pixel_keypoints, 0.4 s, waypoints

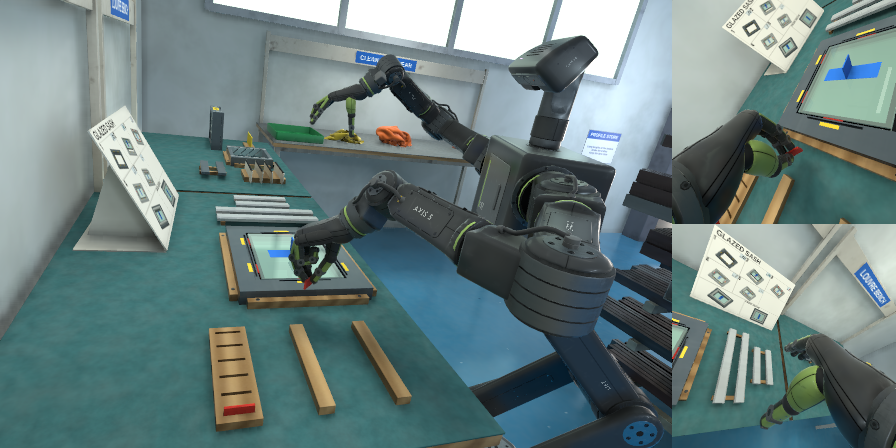R -10 -279 1241, -31 89 34, -95 -32 -1, 96, tips 15 -12 123, 21 106 124, 4 106 125, -13 107 122, -28 104 102. L -46 95 797, -22 91 35, 91 32 -26, 0, tips 15 -40 124, 24 -54 125, 7 -55 126, -10 -42 56, -22 -42 51. Base. Camera 454, 14 -93 -34

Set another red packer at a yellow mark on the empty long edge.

R509292501 L510460652501541645491538635t501491497i499505498m499504498r500500500l501500501 B500500500
